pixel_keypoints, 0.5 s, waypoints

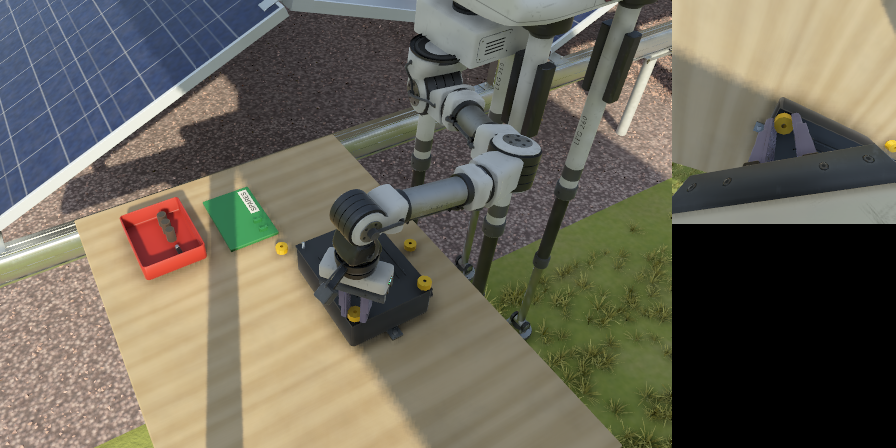R 33 150 1022, 0 71 70, -93 -26 26, 23. Base. Camera 914, 0 -71 -70

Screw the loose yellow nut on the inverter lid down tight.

R519560501535633503501626499 B500500500
